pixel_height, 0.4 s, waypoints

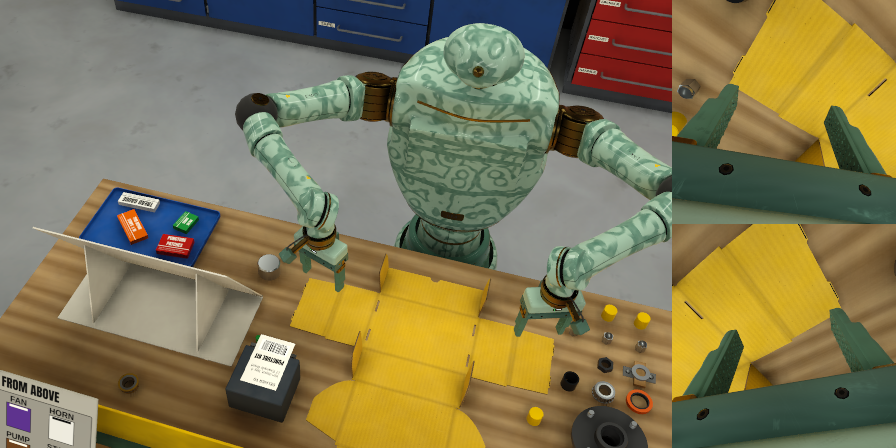R -13 1259 972, 5 100 -3, -79 5 61, 80. L 439 1258 838, -4 100 2, -99 -4 -9, 80. Base. Camera 1359, 1 75 67, 100 -1 0

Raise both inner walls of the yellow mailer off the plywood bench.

R307281093501502502500 L551341094500498499500 B500500500
